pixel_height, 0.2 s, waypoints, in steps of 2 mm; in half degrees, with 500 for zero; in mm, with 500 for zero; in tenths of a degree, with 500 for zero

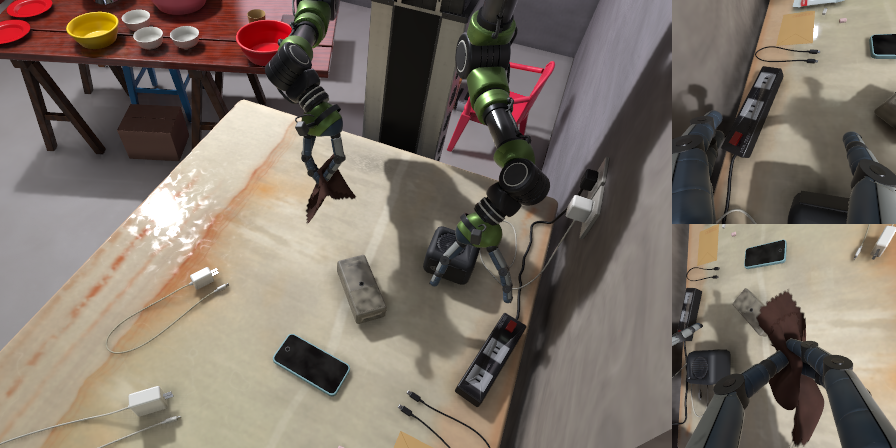R -16 762 742, 6 87 -49, -89 26 36, 1, tips 0 -3 145, 12 10 150, -12 20 143. L 285 859 519, -10 72 -69, -90 24 38, 126, tips 0 75 145, 12 -74 147, -12 -74 147. Base. Camera 1752, 1 78 62, 100 -1 0

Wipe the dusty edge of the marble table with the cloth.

R329164485500480504499t500527482i500467483m500494498 L470286447501500500500 B500500500
